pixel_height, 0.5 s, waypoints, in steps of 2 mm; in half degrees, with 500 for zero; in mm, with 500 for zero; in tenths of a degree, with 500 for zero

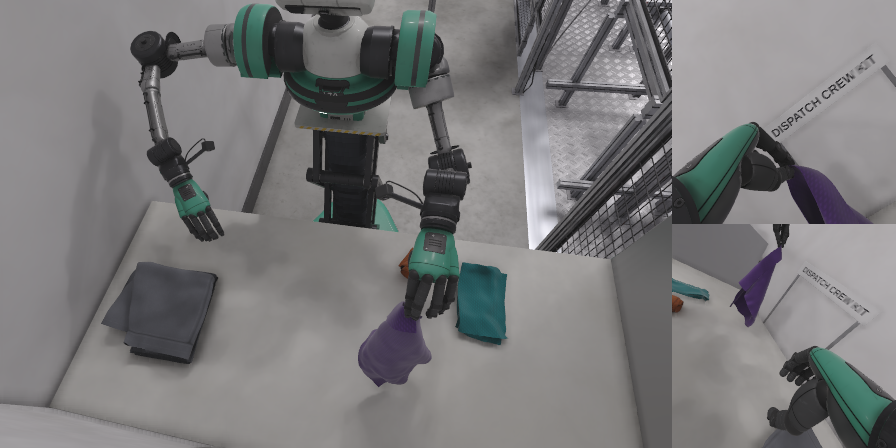R -384 838 483, 16 95 -26, 48 -31 -82, 48, tips 15 16 124, 21 78 125, 4 78 125, -12 79 122, -27 81 109. L 81 627 186, -17 75 -64, 19 66 73, 0, tips 15 -39 125, 22 -51 126, 9 -52 127, -13 -48 121, -28 -49 109. Base. Camera 1950, -7 87 49, 100 8 0

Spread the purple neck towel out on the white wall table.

R226227561487500491501t500500500i500500500m500500500r500499500l500500500 L378277679500517501500t505459477i496525487m496514492r500500500l500500500 B500500500
